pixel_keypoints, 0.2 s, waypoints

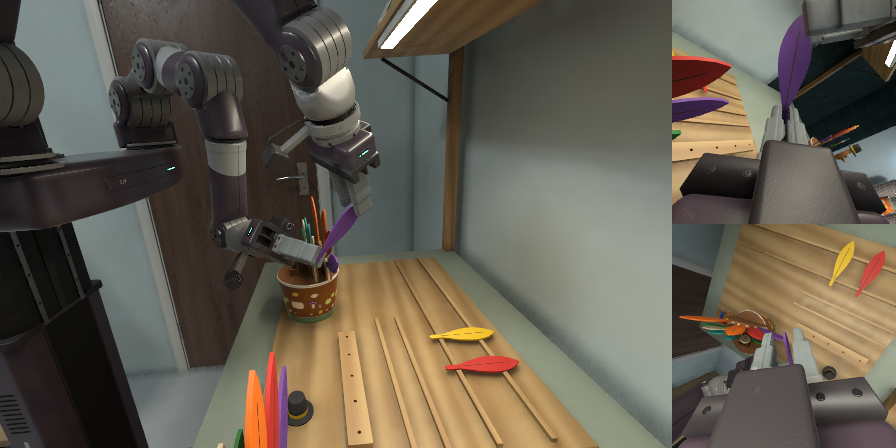R 30 -36 496, 24 67 70, 62 45 -64, 24. L -35 50 506, 79 16 -60, -49 -43 -76, 8. Base. Camera 413, -6 -95 -30

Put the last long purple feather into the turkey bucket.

R502374513511463511529480511 L428524500473542506481549494 B500500500
